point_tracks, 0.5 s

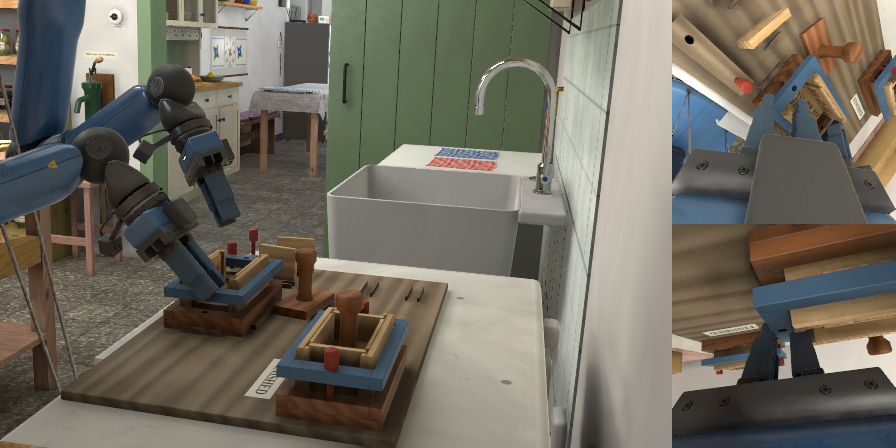R -167 81 1031, 64 77 2, 23 -22 95, 18. L -169 -14 1211, 41 90 -12, 34 -28 -90, 23. Base. Camera 397, 4 -97 -23
0: (149.7, 214.8, 1.028)
1: (202.8, 288.9, 1.013)
2: (213.9, 280.5, 1.049)
10: (195.7, 145.1, 1.225)
11: (229.1, 209.8, 1.191)
12: (223.0, 217.9, 1.230)
base: (0.000, 0.000, 0.000)

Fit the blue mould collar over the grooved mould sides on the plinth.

0: (149.7, 215.2, 1.028)
1: (201.1, 290.6, 1.007)
2: (215.6, 279.5, 1.054)
